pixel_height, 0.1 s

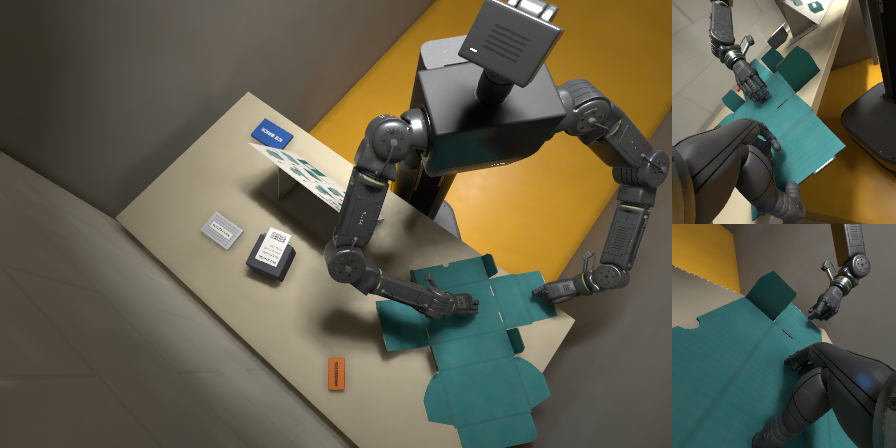R 305 1251 188, 3 100 -1, 99 -3 11, 81, tips 12 -11 102, 18 89 104, 3 90 105, -10 90 102, -23 88 86. L 577 1248 222, -5 100 0, 98 5 20, 28, tips 13 -11 91, 13 -67 92, 5 -37 62, -8 -34 56, -18 -33 50. Base. Camera 1264, -5 94 35, 100 6 0

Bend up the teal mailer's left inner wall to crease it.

R454303000501500503500t500505501i500500500m497502501r500499500l500500500 L540292000500500500499t500500500i500501500m500500500l500500500 B500500500
